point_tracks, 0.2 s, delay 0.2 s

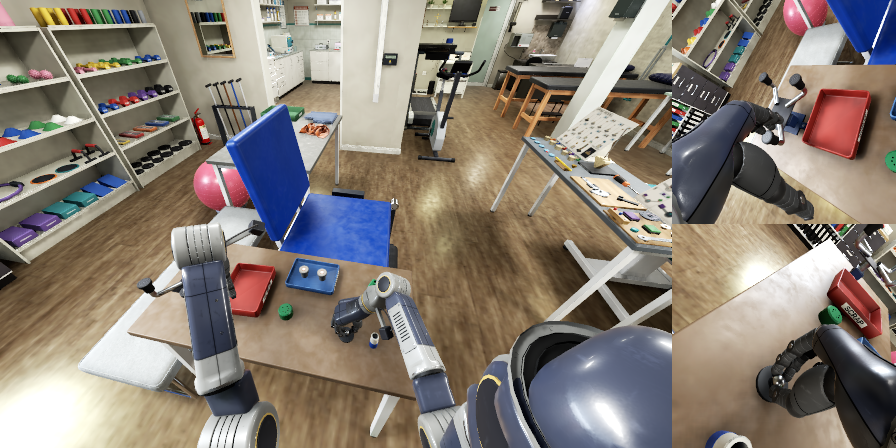R 33 329 742, 0 76 65, -100 0 0, 11, tips 15 33 124, 24 58 125, 6 59 125, -10 40 63, -21 39 57. L -274 129 586, 0 76 64, 64 49 -58, 96, tips 15 12 123, 21 -106 124, 4 -106 125, -13 -107 122, -28 -104 102. Base. Camera 1557, 0 -76 -65
0: (346.9, 309.6, 0.664)
1: (350.7, 330.2, 0.742)
2: (340.7, 330.2, 0.742)
3: (0.015, 0.033, 0.124)
4: (0.024, 0.058, 0.125)
5: (0.006, 0.059, 0.125)
6: (-0.010, 0.040, 0.063)
7: (-0.021, 0.039, 0.057)
10: (204.6, 240.9, 0.509)
11: (231.2, 292.2, 0.552)
12: (213.4, 262.3, 0.620)
13: (0.015, 0.012, 0.123)
14: (0.021, -0.106, 0.124)
15: (0.004, -0.106, 0.125)
16: (-0.013, -0.107, 0.122)
17: (-0.028, -0.104, 0.102)
base: (0.000, 0.000, 0.000)

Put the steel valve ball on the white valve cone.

0: (347.0, 308.5, 0.661)
1: (349.1, 329.4, 0.739)
2: (342.5, 329.4, 0.739)
3: (0.016, 0.045, 0.120)
4: (0.023, 0.053, 0.123)
5: (0.006, 0.053, 0.123)
6: (-0.010, 0.040, 0.059)
7: (-0.021, 0.039, 0.054)
10: (204.6, 240.9, 0.509)
11: (231.2, 292.1, 0.552)
12: (213.4, 262.3, 0.620)
